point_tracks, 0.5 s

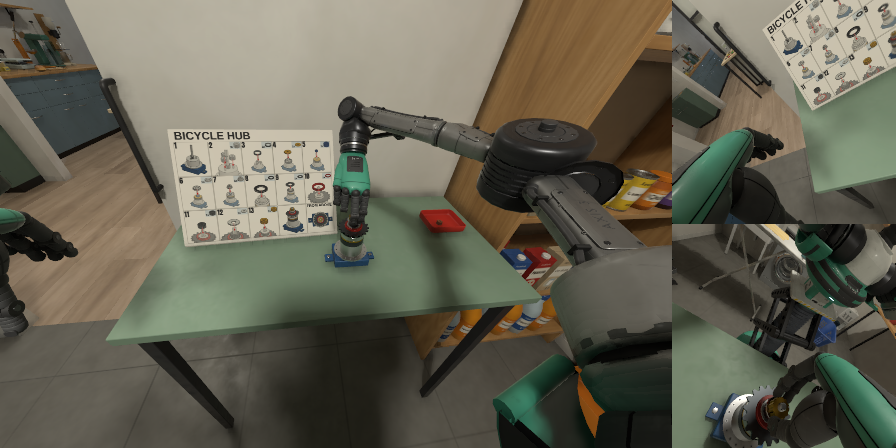R 46 -21 526, -6 79 61, 0 61 -79, 21, tips 15 28 125, 24 63 126, 7 65 126, -10 40 66, -21 40 59. L -367 73 280, -6 79 61, 41 58 -71, 96, tips 15 12 123, 21 -106 124, 4 -106 125, -13 -107 122, -28 -104 102. Base. Camera 444, 6 -79 -61
0: (361.0, 165.7, 0.453)
1: (353.9, 209.2, 0.542)
2: (355.0, 219.3, 0.510)
3: (0.015, 0.028, 0.125)
4: (0.024, 0.063, 0.126)
5: (0.007, 0.065, 0.126)
6: (-0.010, 0.040, 0.066)
7: (-0.021, 0.040, 0.059)
10: (-54.7, 198.9, 0.207)
11: (12.7, 322.6, 0.239)
12: (62.1, 250.4, 0.321)
13: (0.015, 0.012, 0.123)
14: (0.021, -0.106, 0.124)
15: (0.004, -0.106, 0.125)
16: (-0.013, -0.107, 0.122)
17: (-0.028, -0.104, 0.102)
base: (0.000, 0.000, 0.000)

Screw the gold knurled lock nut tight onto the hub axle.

0: (361.2, 166.0, 0.453)
1: (355.6, 211.7, 0.535)
2: (353.6, 217.1, 0.517)
3: (0.017, 0.054, 0.116)
4: (0.022, 0.050, 0.122)
5: (0.006, 0.052, 0.121)
6: (-0.010, 0.040, 0.063)
7: (-0.021, 0.040, 0.056)
10: (-54.0, 198.8, 0.207)
11: (13.1, 322.4, 0.239)
12: (62.3, 250.4, 0.321)
